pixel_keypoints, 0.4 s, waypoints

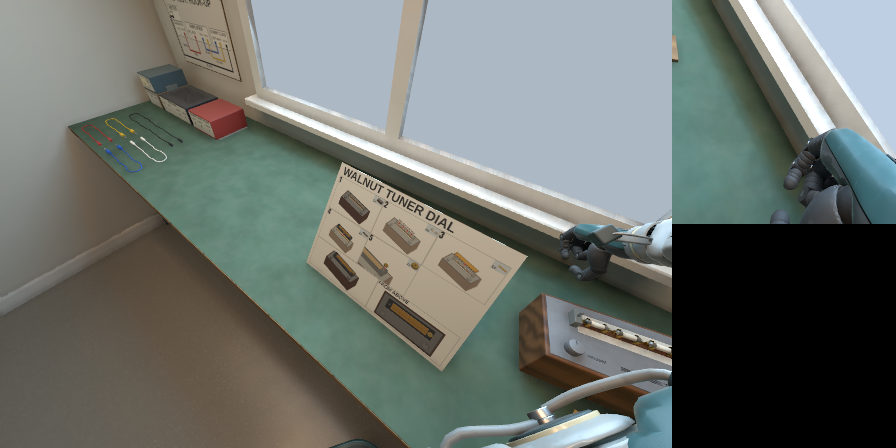R 478 87 546, 0 72 69, 14 -69 71, 10, tips 17 29 107, 18 64 108, 6 43 74, -10 40 66, -21 39 59. Base. Camera 1433, 0 -68 -73

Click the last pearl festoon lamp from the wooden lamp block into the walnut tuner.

R680440705664509667655496669t500500500i500500500m500500500r500500500l500500500 B500500500
